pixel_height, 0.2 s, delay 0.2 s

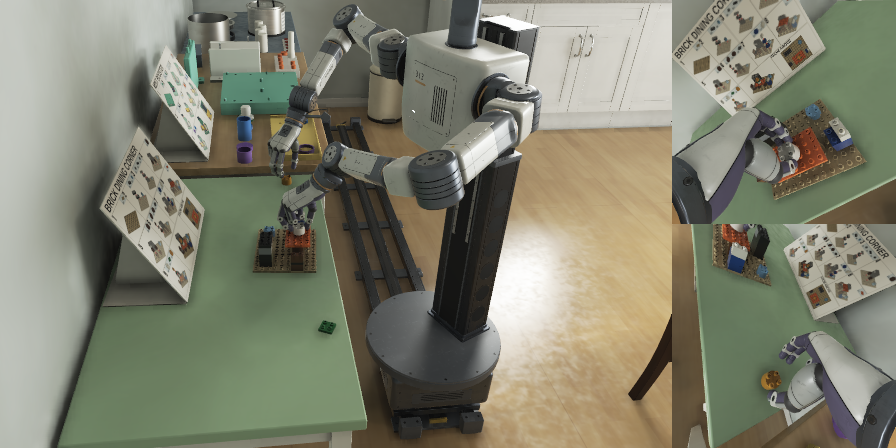R -133 866 1683, 0 100 0, -58 0 -81, 53, tips 15 13 124, 24 81 125, 6 80 125, -10 40 66, -21 39 60. L -77 835 1312, 0 100 3, 100 0 8, 24, tips 15 -25 125, 23 -63 126, 6 -64 125, -10 -43 56, -22 -42 51. Base. Camera 918, 1 53 85, 100 -3 0

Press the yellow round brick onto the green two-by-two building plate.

R285169046500500500501t500500500i500500500m500500500r500500500l500500500 L296224083500500500485t502474492i498514496m499511495r500500500l500500500 B500500500
